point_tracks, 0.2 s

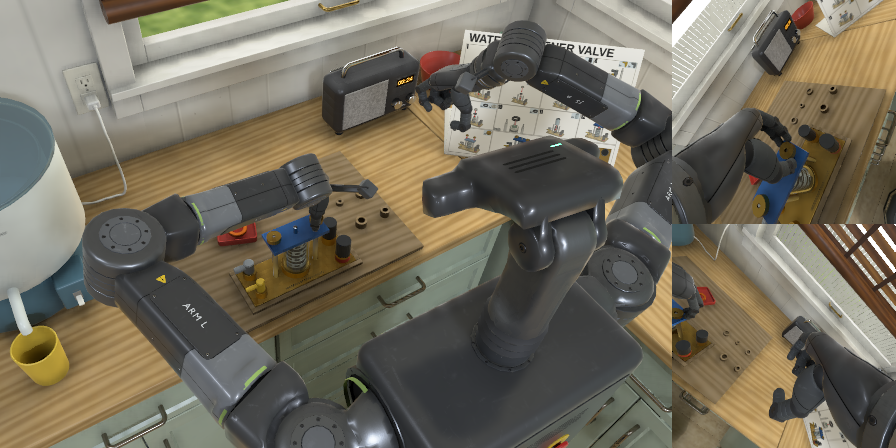R 196 -195 1096, -5 66 75, -67 -58 47, 31, tips 16 15 107, 16 78 108, 6 44 74, -10 40 66, -21 39 60. L -38 -13 1123, -4 66 75, -4 75 -66, 26, tips 15 -26 124, 24 -67 125, 6 -67 125, -9 -40 57, -22 -41 52. Base. Camera 994, 5 -65 -75
0: (452.1, 64.6, 1.005)
1: (449.6, 126.4, 1.084)
2: (429.2, 112.8, 1.108)
3: (0.016, 0.015, 0.107)
4: (0.016, 0.078, 0.108)
5: (0.006, 0.044, 0.074)
6: (-0.010, 0.040, 0.066)
7: (-0.021, 0.039, 0.060)
10: (316.7, 170.6, 1.034)
11: (314.7, 224.9, 1.108)
12: (316.3, 207.4, 1.139)
13: (0.015, -0.026, 0.124)
14: (0.024, -0.067, 0.125)
15: (0.006, -0.067, 0.125)
16: (-0.009, -0.040, 0.057)
17: (-0.022, -0.041, 0.052)
base: (0.000, 0.000, 0.000)

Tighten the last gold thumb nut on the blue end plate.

0: (452.0, 64.3, 1.005)
1: (449.5, 126.2, 1.084)
2: (429.2, 112.7, 1.107)
3: (0.016, 0.016, 0.107)
6: (-0.010, 0.040, 0.065)
10: (317.2, 170.5, 1.034)
11: (321.2, 225.3, 1.108)
12: (310.4, 206.9, 1.139)
13: (0.015, -0.022, 0.124)
14: (0.024, -0.069, 0.125)
15: (0.006, -0.070, 0.125)
16: (-0.009, -0.040, 0.059)
17: (-0.021, -0.041, 0.054)
